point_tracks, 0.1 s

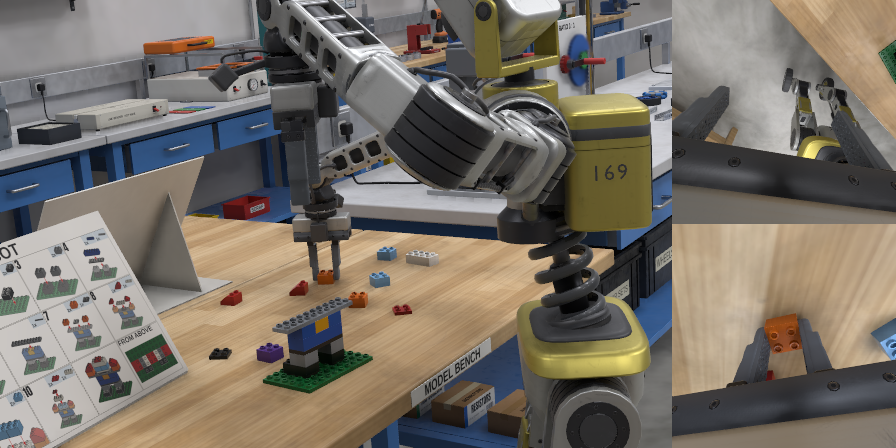R -20 100 2255, 8 97 22, 98 -5 -17, 31. L -35 -47 1302, 8 97 23, 9 -24 97, 110. Base. Camera 628, -8 -97 -23
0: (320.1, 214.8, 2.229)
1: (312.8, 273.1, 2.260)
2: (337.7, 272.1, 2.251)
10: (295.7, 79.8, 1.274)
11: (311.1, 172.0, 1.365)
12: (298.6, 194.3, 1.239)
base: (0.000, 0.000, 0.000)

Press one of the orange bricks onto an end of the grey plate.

0: (320.2, 214.8, 2.229)
1: (315.6, 272.9, 2.259)
2: (335.2, 272.1, 2.252)
